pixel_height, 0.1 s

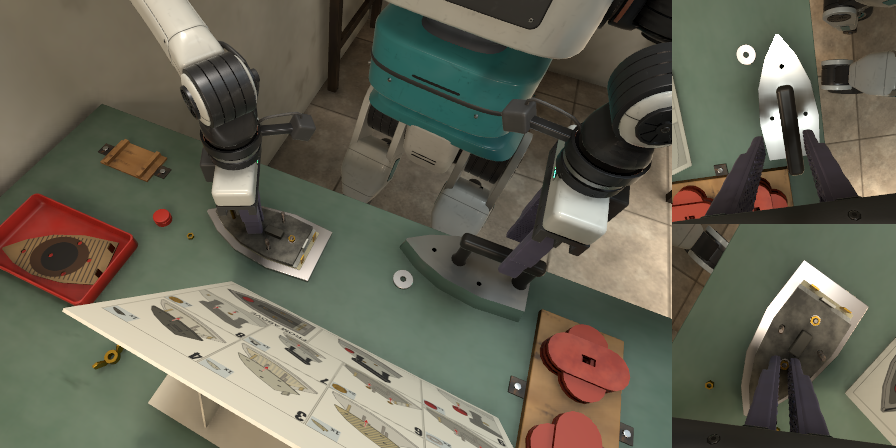R -108 542 330, 0 100 0, 4 0 -100, 11. L 256 460 243, 0 100 0, 40 0 92, 46. Base. Camera 580, 3 86 52, 100 -4 0

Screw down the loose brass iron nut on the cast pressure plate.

R254220038500502500497 L514250120 B500500500
